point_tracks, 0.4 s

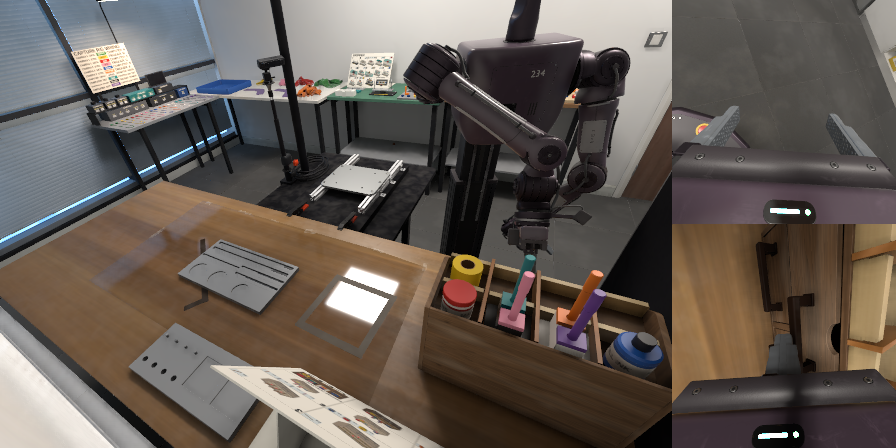R 425 125 678, -4 100 3, -46 0 -89, 0. L 861 107 1328, 75 44 50, 50 13 -86, 110. Base. Camera 1576, -10 -80 -60
0: (531.0, 225.5, 0.675)
1: (527.2, 279.1, 0.687)
2: (528.1, 280.6, 0.669)
10: (522.0, 236.2, 1.268)
11: (550.8, 251.0, 1.272)
12: (519.1, 244.9, 1.384)
base: (0.000, 0.000, 0.000)

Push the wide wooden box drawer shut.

0: (530.9, 227.7, 0.669)
1: (527.1, 281.7, 0.681)
2: (528.0, 283.3, 0.663)
10: (522.0, 236.3, 1.268)
11: (550.9, 251.0, 1.272)
12: (519.1, 245.0, 1.383)
